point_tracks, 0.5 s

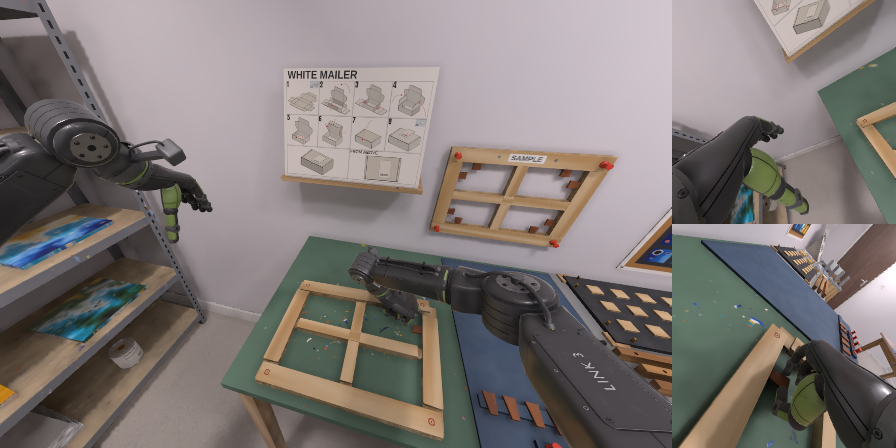R 185 273 652, 4 85 53, 98 5 -17, 8, tips 17 31 106, 18 63 109, 7 45 63, -10 43 56, -22 42 51. L -307 -7 476, 0 84 55, -5 55 -83, 96, tips 15 12 123, 21 -106 124, 4 -106 125, -13 -107 122, -28 -104 102. Base. Camera 589, 0 -84 -54
0: (403.4, 288.2, 0.589)
1: (393.6, 316.2, 0.654)
2: (403.6, 317.4, 0.650)
3: (0.017, 0.031, 0.106)
4: (0.018, 0.063, 0.109)
5: (0.007, 0.045, 0.063)
6: (-0.010, 0.043, 0.056)
7: (-0.022, 0.042, 0.051)
10: (167.1, 164.4, 0.410)
11: (172.6, 236.0, 0.428)
12: (204.9, 206.3, 0.525)
13: (0.015, 0.012, 0.123)
14: (0.021, -0.106, 0.124)
15: (0.004, -0.106, 0.125)
16: (-0.013, -0.107, 0.122)
17: (-0.028, -0.104, 0.102)
base: (0.000, 0.000, 0.000)

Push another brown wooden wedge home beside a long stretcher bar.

0: (403.3, 287.7, 0.592)
1: (394.9, 315.8, 0.657)
2: (402.0, 316.6, 0.653)
3: (0.018, 0.035, 0.104)
4: (0.019, 0.057, 0.106)
6: (-0.010, 0.044, 0.055)
7: (-0.021, 0.041, 0.051)
10: (167.2, 164.4, 0.410)
11: (172.6, 236.0, 0.428)
12: (204.9, 206.3, 0.524)
